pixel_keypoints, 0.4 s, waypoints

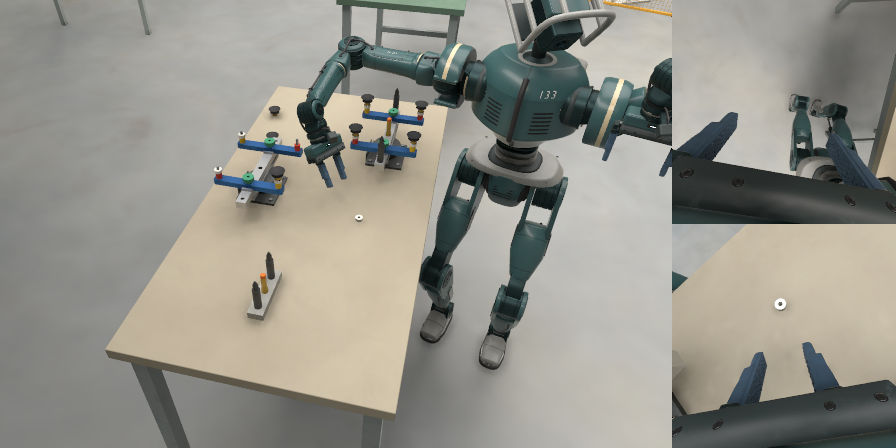R 0 -130 1597, 34 88 32, -71 47 -52, 46. L 674 -139 1236, 0 74 67, -87 -33 36, 110. Base. Camera 1065, 1 -74 -67

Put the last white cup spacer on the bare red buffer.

R508418484530467484514482484 L816337500
